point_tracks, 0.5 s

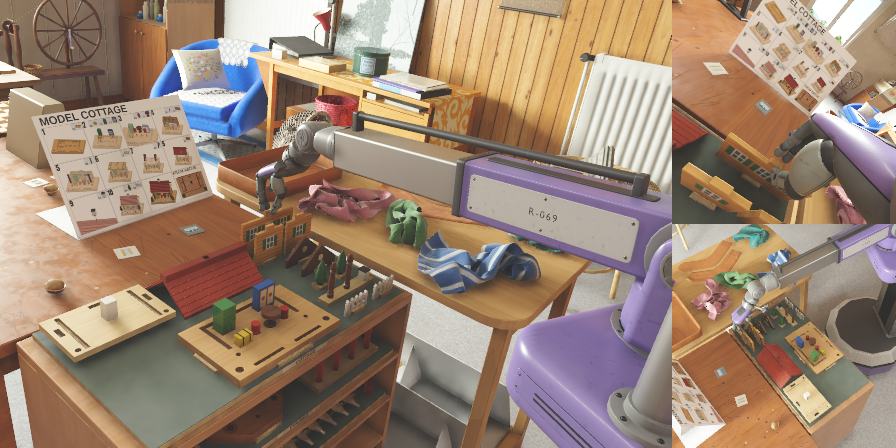R -159 -40 1370, -10 90 43, -76 -35 55, 14, tips 15 33 122, 24 62 123, 7 62 123, -9 31 78, -18 32 70. Base. Camera 692, 10 -90 -43
0: (270.9, 158.3, 1.318)
1: (273.1, 208.6, 1.360)
2: (263.2, 203.7, 1.379)
3: (0.015, 0.033, 0.122)
4: (0.024, 0.062, 0.123)
5: (0.007, 0.062, 0.123)
6: (-0.009, 0.031, 0.078)
7: (-0.018, 0.032, 0.070)
base: (0.000, 0.000, 0.000)

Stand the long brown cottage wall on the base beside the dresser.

0: (272.4, 169.1, 1.324)
1: (274.5, 218.7, 1.367)
2: (264.6, 213.8, 1.385)
7: (-0.018, 0.033, 0.071)
